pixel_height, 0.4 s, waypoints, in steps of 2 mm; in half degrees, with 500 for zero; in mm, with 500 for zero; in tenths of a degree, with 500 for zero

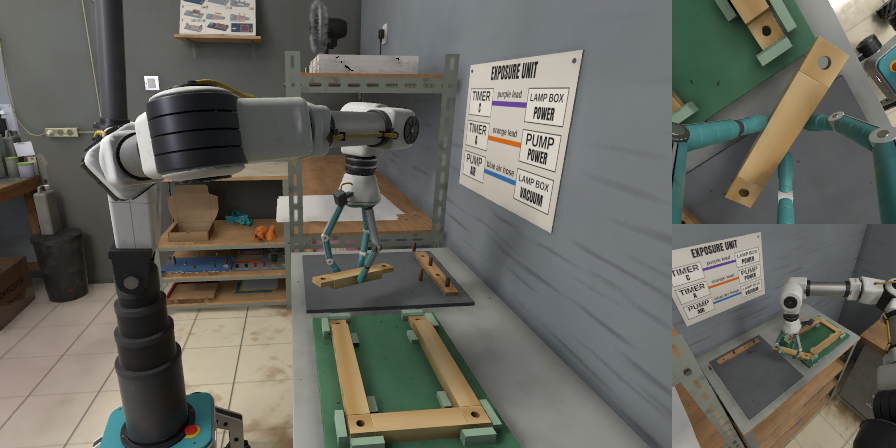R 38 349 769, -4 100 -1, -55 -2 84, 38, tips 0 -25 200, 21 14 202, -22 14 202. Base. Camera 1307, 0 30 95, 100 -1 0

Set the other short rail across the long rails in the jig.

R369286477498540501485t500508498i500496499m500496500 B500500500
